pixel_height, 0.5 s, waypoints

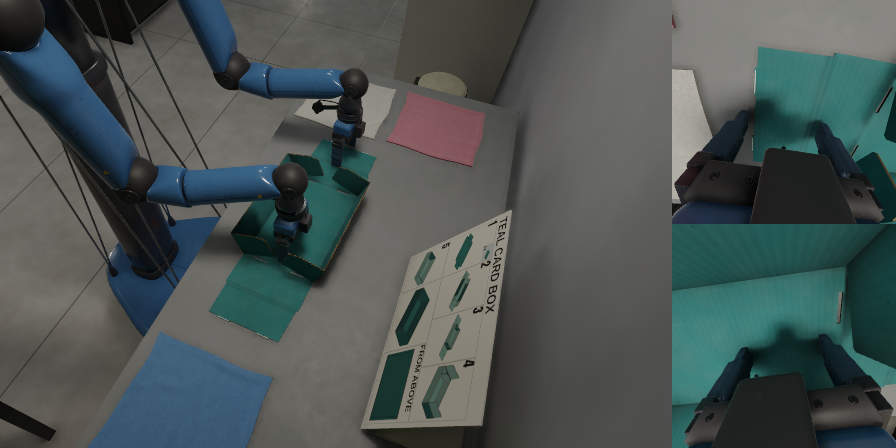R -49 919 625, 1 100 0, -34 0 -94, 93. L 81 913 940, -3 100 -5, -42 -5 -91, 94. Base. Camera 934, 5 80 60, 100 -6 0

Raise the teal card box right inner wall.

R291245000500500501501 L344152017500496500499 B500500500
